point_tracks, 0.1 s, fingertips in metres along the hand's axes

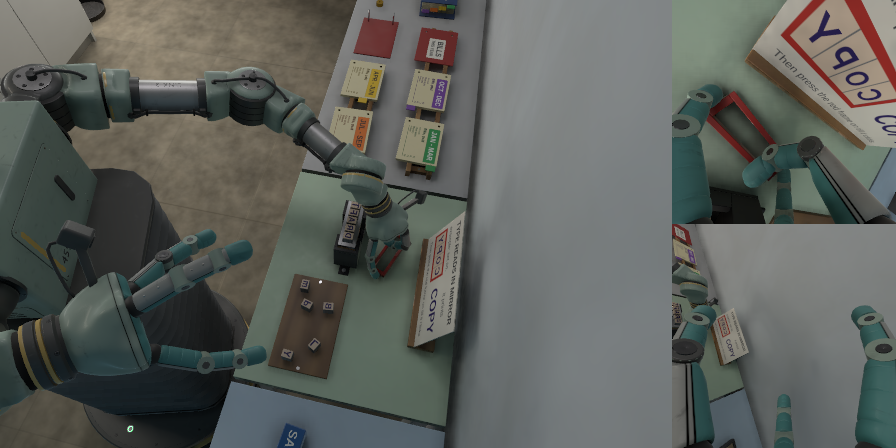R -107 60 466, 86 -31 42, 52 52 -68, 142, tips 0 -82 147, 71 41 147, -71 41 147. L 151 70 1033, 41 68 60, 72 16 -68, 103, tips 0 -28 101, 66 -38 147, -65 -38 147. Camera 959, 0 -51 -86
0: (103.2, 329.8, 0.416)
1: (203.7, 238.5, 0.521)
2: (262.4, 337.3, 0.411)
3 thumb: (0.000, -0.082, 0.147)
4 index: (0.071, 0.041, 0.147)
5 middle: (-0.071, 0.041, 0.147)
10: (383.5, 217.1, 0.961)
11: (425.7, 260.0, 0.991)
12: (380.6, 248.5, 1.075)
13 thumb: (0.000, -0.028, 0.101)
14 index: (0.066, -0.038, 0.147)
15 middle: (-0.065, -0.038, 0.147)

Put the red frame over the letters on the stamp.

0: (103.1, 330.0, 0.416)
1: (203.7, 238.7, 0.521)
2: (262.4, 337.4, 0.411)
10: (383.4, 217.2, 0.961)
11: (425.3, 260.0, 0.992)
12: (380.9, 248.7, 1.074)
13 thumb: (0.000, -0.028, 0.100)
14 index: (0.064, -0.037, 0.146)
15 middle: (-0.064, -0.038, 0.147)
